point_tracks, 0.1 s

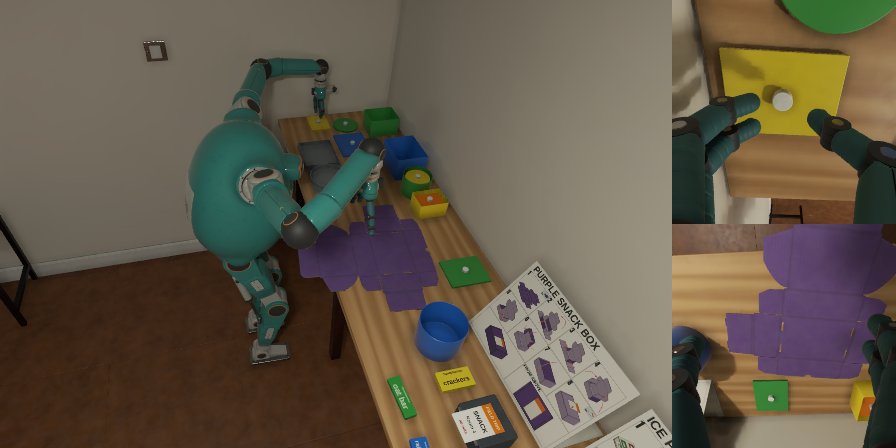R 84 -29 1393, -5 72 69, -27 -68 68, 126, tips 0 -75 146, 12 74 147, -12 74 147. L -82 -552 2267, -6 72 70, 26 68 -68, 38, tips 0 28 145, 12 -27 147, -12 -27 147. Base. Camera 1241, 5 -72 -69
0: (366.6, 182.8, 1.310)
1: (370.6, 230.1, 1.343)
2: (355.4, 198.2, 1.443)
3: (0.000, -0.075, 0.146)
4: (0.012, 0.074, 0.147)
5: (-0.012, 0.074, 0.147)
10: (319.2, 89.2, 2.183)
11: (319.9, 114.5, 2.247)
12: (317.1, 108.5, 2.286)
13: (0.000, 0.028, 0.145)
14: (0.012, -0.027, 0.147)
15: (-0.012, -0.027, 0.147)
base: (0.000, 0.000, 0.000)

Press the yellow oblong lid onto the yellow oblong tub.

10: (318.3, 94.7, 2.200)
11: (318.8, 119.2, 2.267)
12: (316.5, 114.1, 2.300)
13: (0.000, 0.023, 0.145)
14: (0.012, -0.022, 0.147)
15: (-0.012, -0.021, 0.147)
